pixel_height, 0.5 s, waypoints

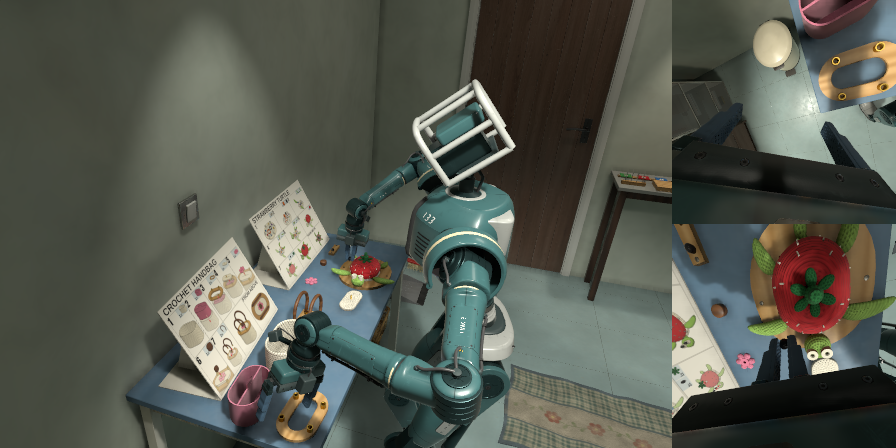R 68 904 1543, -8 99 8, 93 10 -34, 11. L -97 814 742, -29 95 -10, 76 30 58, 110. Base. Camera 1003, 1 45 90, 100 -2 0

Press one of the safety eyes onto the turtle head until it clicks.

R354266089492500491489
